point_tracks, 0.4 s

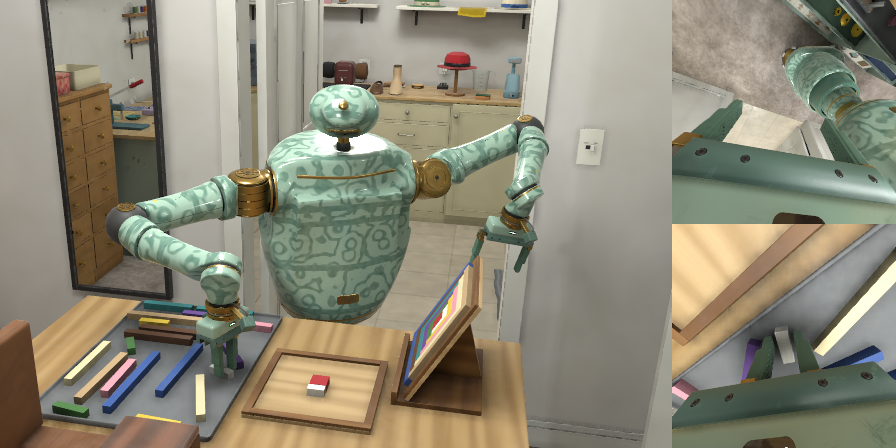R -229 295 1483, -2 94 34, -56 27 -78, 28. L 409 100 1832, -23 85 48, -97 -17 -16, 110. Base. Camera 806, 2 -94 -33
0: (222.2, 313.6, 1.443)
1: (232.1, 360.7, 1.502)
2: (216.2, 370.7, 1.464)
10: (510.9, 222.3, 1.775)
11: (470.8, 258.2, 1.822)
12: (518.3, 266.2, 1.843)
base: (0.000, 0.000, 0.000)

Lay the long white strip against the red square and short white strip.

0: (222.6, 313.8, 1.443)
1: (229.5, 362.8, 1.495)
2: (219.8, 368.9, 1.472)
10: (510.9, 222.4, 1.775)
11: (470.9, 258.2, 1.822)
12: (518.4, 266.3, 1.843)
